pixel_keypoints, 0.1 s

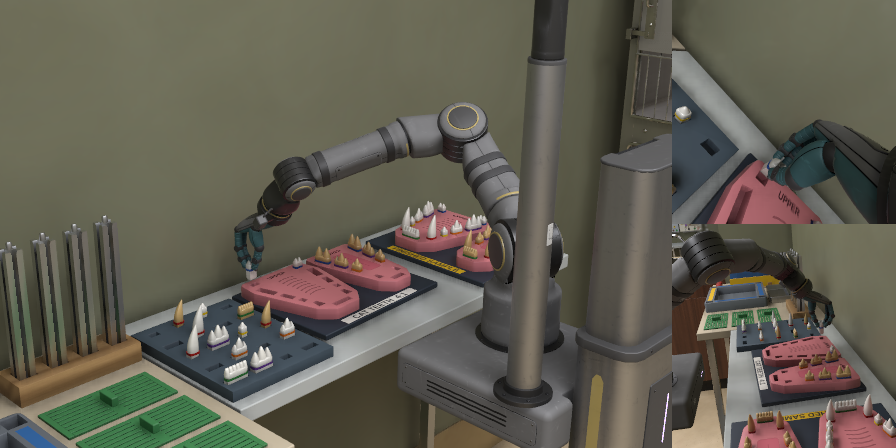R -161 74 1899, -1 94 35, -73 -24 64, 8, tips 13 29 105, 18 51 106, 3 50 105. Base. Camera 1605, 0 -94 -34

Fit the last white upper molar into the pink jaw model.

R415472504421563505414559502t501508497i500496498m500497499 B500500500
